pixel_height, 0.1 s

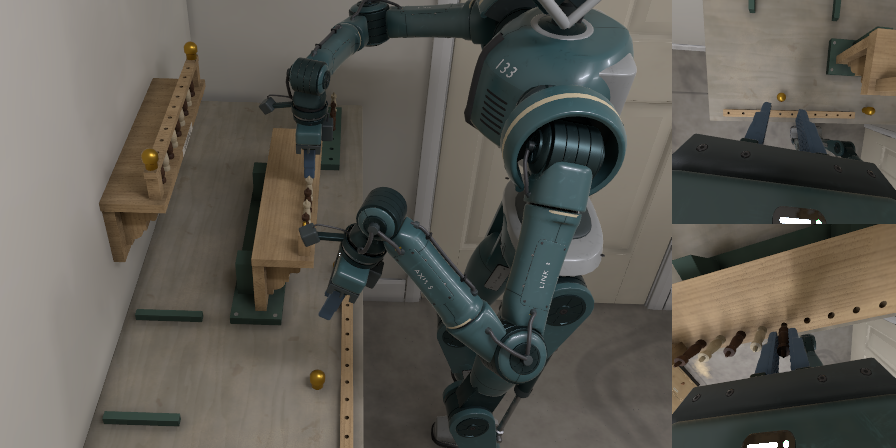R -37 885 1224, 0 100 0, 3 0 100, 14. L 6 870 841, -35 94 6, 20 1 98, 36. Base. Camera 1094, 1 64 77, 100 -2 0

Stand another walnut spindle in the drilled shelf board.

R309169206500500500486 L329301223 B500500500
